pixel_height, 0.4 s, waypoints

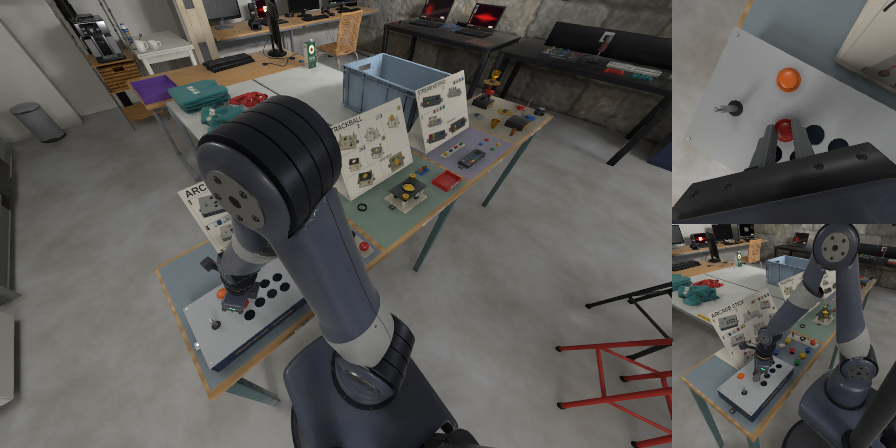R -263 638 260, -29 96 3, 8 -1 100, 23. Camera 711, 0 77 64, 100 0 0

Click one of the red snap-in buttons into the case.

R239300073500500500515
